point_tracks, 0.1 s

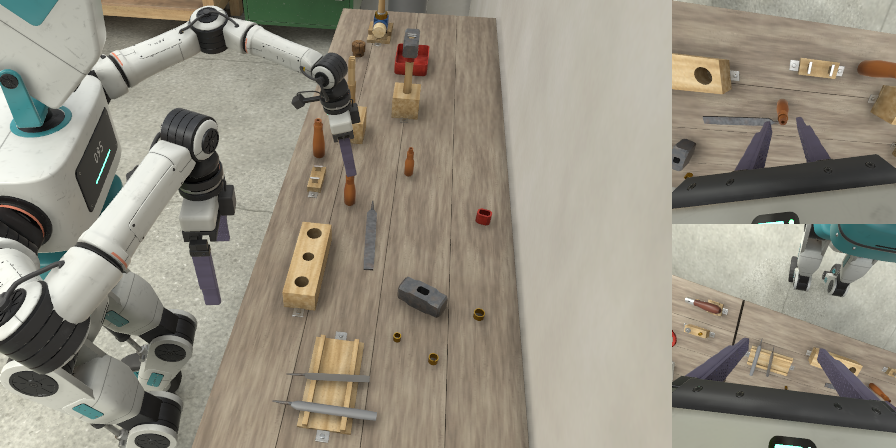R -194 66 981, 1 72 69, -3 -69 72, 128. L 33 -146 1461, 18 70 69, -10 -68 72, 46. Base. Camera 1813, 0 -72 -69
0: (205.0, 209.7, 0.898)
1: (211.0, 299.0, 0.928)
2: (221.3, 231.8, 1.035)
10: (340.0, 122.8, 1.378)
11: (347.0, 154.9, 1.484)
12: (350.2, 171.4, 1.437)
base: (0.000, 0.000, 0.000)

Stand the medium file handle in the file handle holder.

0: (205.1, 209.6, 0.898)
1: (211.0, 298.9, 0.928)
2: (221.3, 231.7, 1.035)
10: (341.3, 132.0, 1.393)
11: (348.0, 163.0, 1.499)
12: (351.4, 179.7, 1.452)
